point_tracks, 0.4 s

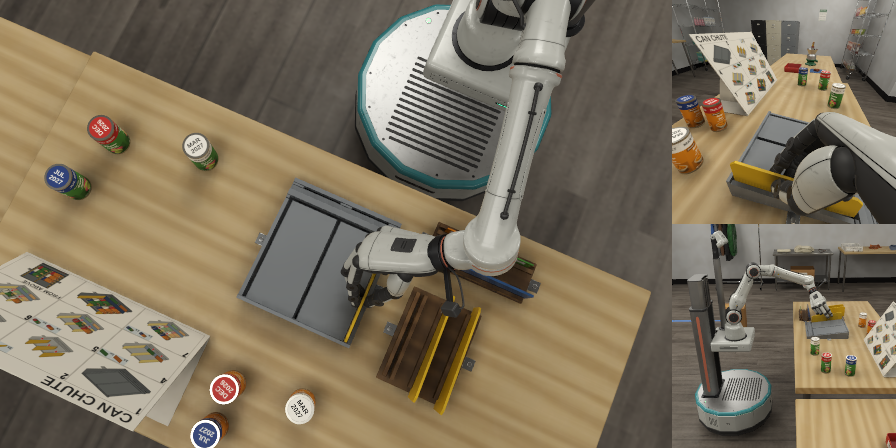R 54 140 1130, -26 60 75, -89 -46 6, 0, tips 21 55 176, 34 75 178, 8 77 178, -14 61 79, -31 59 72. Base. Camera 1220, 1 -16 -99
0: (383.5, 261.6, 1.040)
1: (367.8, 298.6, 1.130)
2: (358.5, 293.7, 1.131)
3: (0.021, 0.055, 0.176)
4: (0.034, 0.075, 0.178)
5: (0.008, 0.077, 0.178)
6: (-0.014, 0.061, 0.079)
7: (-0.031, 0.059, 0.072)
base: (0.000, 0.000, 0.000)

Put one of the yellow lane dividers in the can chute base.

0: (383.1, 262.3, 1.050)
1: (367.5, 298.9, 1.140)
2: (358.3, 294.1, 1.141)
3: (0.024, 0.070, 0.171)
4: (0.032, 0.067, 0.175)
5: (0.008, 0.069, 0.174)
7: (-0.030, 0.059, 0.073)
